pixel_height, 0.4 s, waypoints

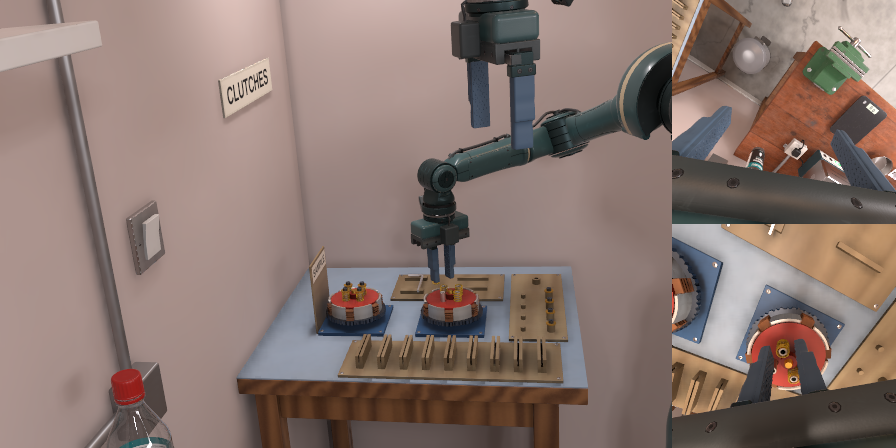R 158 631 1529, 0 100 1, 90 0 45, 24. L 158 187 850, 0 100 0, 18 0 -98, 110. Base. Camera 724, -3 31 95, 100 9 0

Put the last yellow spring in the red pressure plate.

R438265084499589500502 L499125537
